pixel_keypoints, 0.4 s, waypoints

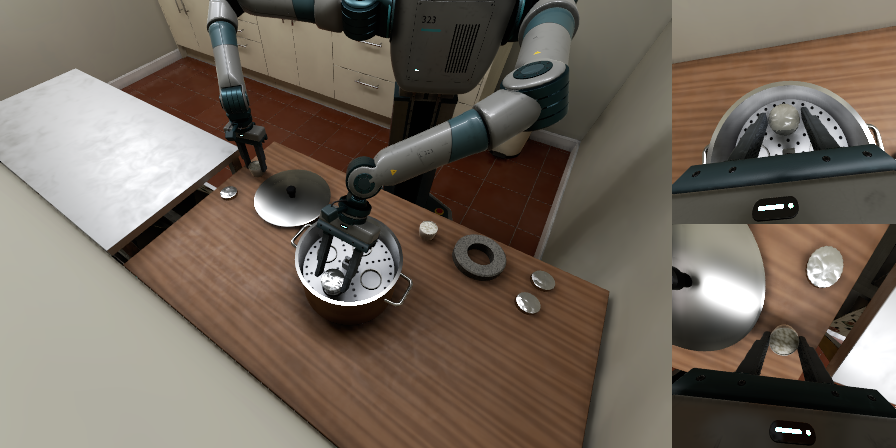R -290 -211 1113, 4 60 80, -94 -24 23, 51. L -9 129 726, -25 86 45, -83 -43 37, 63. Base. Camera 1586, -4 -60 -80

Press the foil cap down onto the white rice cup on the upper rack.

R411372500428415502412409499 L508511480480564482509589481 B500500500
